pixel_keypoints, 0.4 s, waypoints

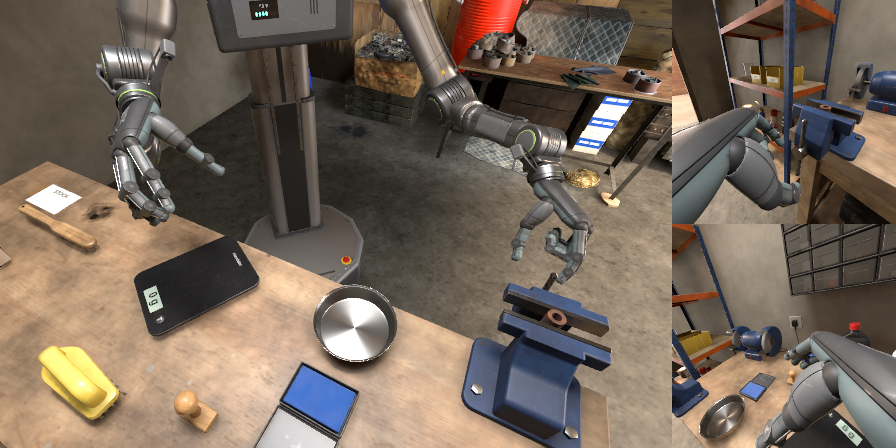R -227 -61 522, 67 70 24, -27 53 -80, 114, tips 18 -13 147, 25 124 148, 5 125 149, -15 125 145, -33 123 122. L 387 75 637, -38 90 21, -57 -41 71, 41, tips 18 -18 148, 18 -103 149, 7 -52 89, -12 -48 79, -25 -46 71. Camera 1463, -1 -71 -71

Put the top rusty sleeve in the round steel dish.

R294354500380416500327472500 L765396358710487367746507371t501496500i500505500m500501500r500500501l501500500
